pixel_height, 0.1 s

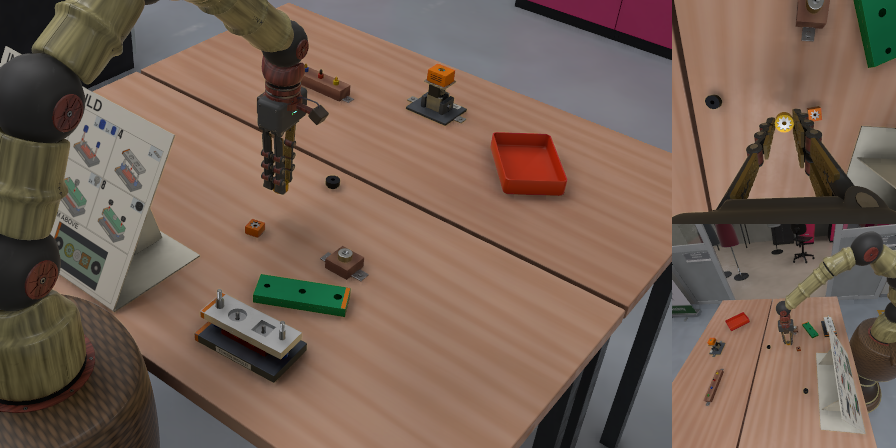R -51 1005 1460, 0 100 0, -53 0 -85, 28. Base. Camera 1100, 3 61 80, 100 -5 0

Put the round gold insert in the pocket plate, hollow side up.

R274188106499501501472 B500500500
